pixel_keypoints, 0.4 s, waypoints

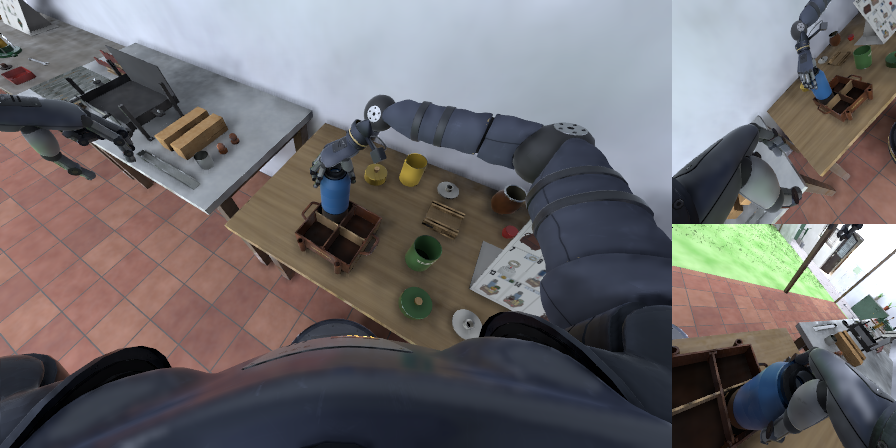R -3 -124 651, 1 50 86, -100 8 -4, 90, tips 14 -6 125, 22 104 125, 4 96 125, -13 97 122, -28 97 106. L -423 -113 414, 0 50 87, -71 61 -35, 53, tips 15 -13 125, 24 -80 126, 7 -81 126, -10 -40 66, -22 -39 59. Base. Head -5 60. Camera 704, 0 -50 -87

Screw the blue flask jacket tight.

R497388504513445483484428523t503529503i498484503m500491500r500500500l500500500 L195313503248424500293392504t500500500i500500500m500500500r500500500l500500500 B500500500
